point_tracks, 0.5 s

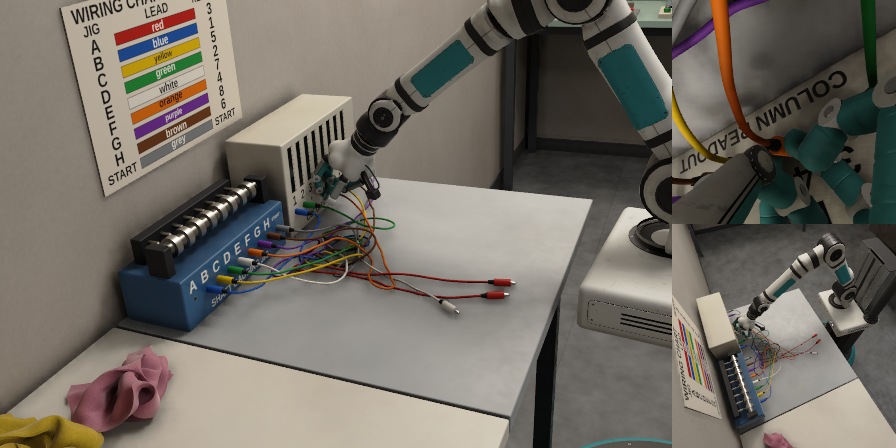R -22 -68 1562, -50 59 63, -76 -65 1, 17, tips 0 28 100, 26 -8 108, 11 -3 135, -11 -2 135, -26 -9 108. Camera 666, -8 -90 -43
0: (353.9, 154.2, 1.486)
1: (331.5, 196.8, 1.562)
2: (318.0, 185.4, 1.562)
3: (0.000, 0.028, 0.100)
4: (0.026, -0.008, 0.108)
5: (0.011, -0.003, 0.135)
6: (-0.011, -0.002, 0.135)
7: (-0.026, -0.009, 0.108)

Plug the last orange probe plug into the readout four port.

0: (358.0, 153.7, 1.489)
1: (330.8, 194.9, 1.560)
2: (323.0, 187.8, 1.561)
5: (-0.007, 0.002, 0.131)
6: (0.006, 0.003, 0.132)
7: (-0.026, -0.009, 0.109)
